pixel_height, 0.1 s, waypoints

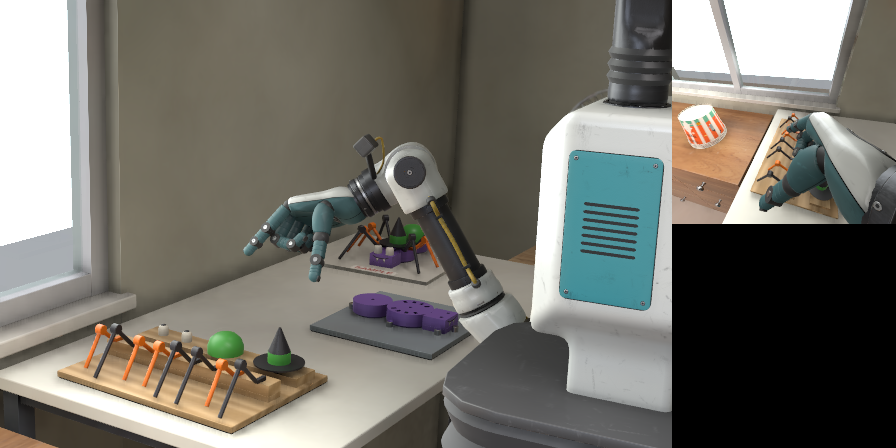R -60 435 1508, -44 77 -45, -81 -12 58, 72, tips 15 -12 123, 16 105 124, 6 43 74, -10 40 66, -21 39 60. Base. Camera 663, 1 24 97, 100 -3 0

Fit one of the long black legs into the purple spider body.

R272267225495499499499t500500500i500500500m500500500r500500500l501500501 B500500500
